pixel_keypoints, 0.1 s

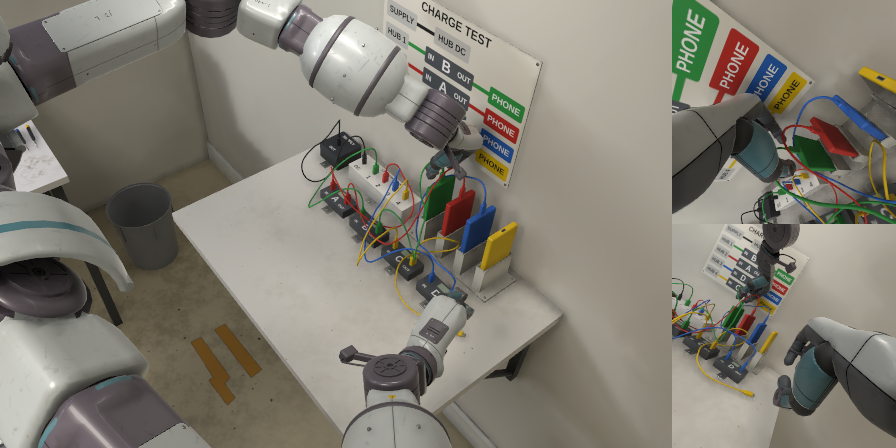R 203 185 1104, 36 23 91, 52 -86 2, 10, tips 24 36 133, 26 80 135, 9 54 92. L 227 -121 1307, -22 42 88, -80 43 -41, 20, tips 21 -29 153, 22 -85 155, 9 -54 93. Base. Camera 1882, 0 -69 -73

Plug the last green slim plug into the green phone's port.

R597643500608661500615643500t500500500i500500500m500500500 L630362480603412485615401482t500498499i500500500m500500500 B500500500
